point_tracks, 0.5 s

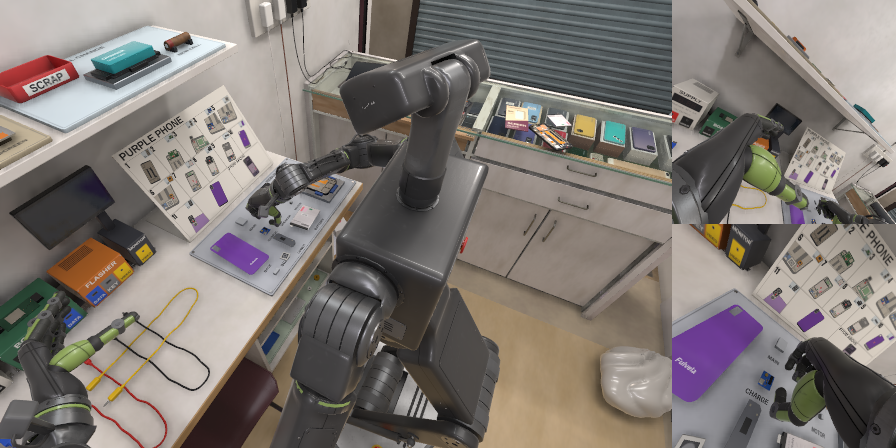R -206 -7 998, 0 65 76, -89 -35 30, 17, tips 17 24 106, 17 69 108, 6 43 74, -10 40 66, -21 39 60. L -366 130 513, 19 -61 77, 97 22 -7, 96, tips 15 12 123, 21 -106 124, 4 -106 125, -13 -107 122, -28 -104 102. Base. Camera 773, -1 -66 -75
0: (257.8, 191.3, 0.907)
1: (270.2, 222.8, 0.993)
2: (259.8, 218.4, 1.004)
3: (0.017, 0.024, 0.106)
4: (0.017, 0.069, 0.108)
5: (0.006, 0.043, 0.074)
6: (-0.010, 0.040, 0.066)
7: (-0.021, 0.039, 0.060)
10: (21.3, 386.5, 0.420)
11: (128.8, 317.9, 0.509)
12: (57.9, 299.7, 0.517)
13: (0.015, 0.012, 0.123)
14: (0.021, -0.106, 0.124)
15: (0.004, -0.106, 0.125)
16: (-0.013, -0.107, 0.122)
17: (-0.028, -0.104, 0.102)
base: (0.000, 0.000, 0.000)

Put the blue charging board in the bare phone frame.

0: (257.0, 194.2, 0.903)
1: (269.6, 225.6, 0.989)
2: (259.2, 221.1, 1.000)
7: (-0.021, 0.039, 0.059)
10: (21.8, 385.7, 0.420)
11: (129.2, 317.4, 0.509)
12: (58.3, 299.1, 0.517)
